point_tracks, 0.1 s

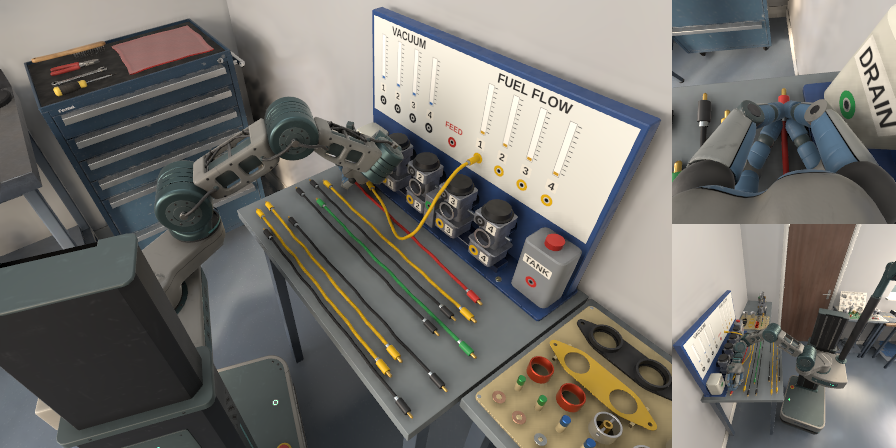R 35 -155 1275, -27 6 96, 89 40 23, 6, tips 0 -9 159, 10 0 160, 0 16 156, -16 0 156. Base. Camera 800, -7 -72 -70
0: (360.7, 161.3, 1.160)
1: (343.2, 167.6, 1.272)
2: (351.0, 171.4, 1.278)
3: (0.000, -0.009, 0.159)
4: (0.010, 0.000, 0.160)
5: (0.000, 0.016, 0.156)
6: (-0.016, 0.000, 0.156)
base: (0.000, 0.000, 0.000)

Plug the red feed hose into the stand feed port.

0: (360.5, 157.9, 1.154)
1: (343.7, 165.0, 1.267)
2: (349.8, 168.0, 1.272)
3: (0.000, 0.001, 0.155)
4: (-0.003, 0.000, 0.153)
5: (0.000, 0.010, 0.153)
6: (-0.009, 0.000, 0.154)
